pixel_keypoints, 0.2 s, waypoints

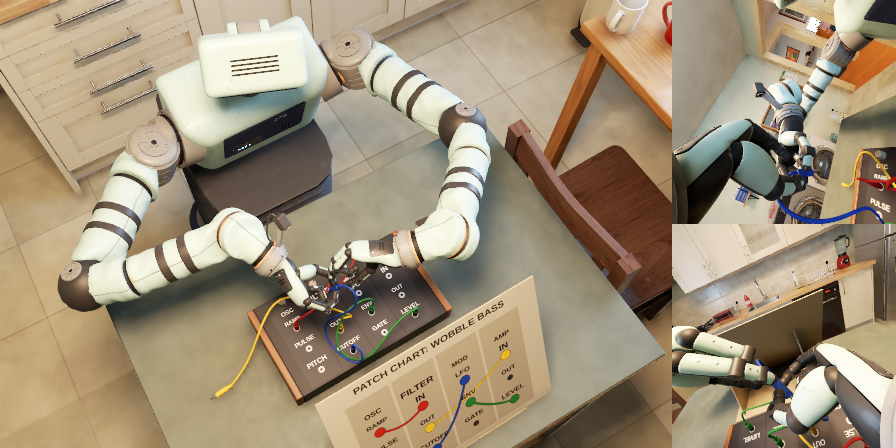R 5 115 1285, 90 6 43, 8 95 -31, 1, tips 15 29 90, 16 46 92, 5 38 53. L 11 93 1262, -51 66 56, 86 34 39, 13, tips 13 -21 104, 13 -57 105, 5 -37 62. Base. Camera 1414, -2 -45 -89

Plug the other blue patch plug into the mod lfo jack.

R437592499501585501502606499t501506498i501494497m500500501 L542518499513591499496582499t500500500i500500500m500500500 B500499500
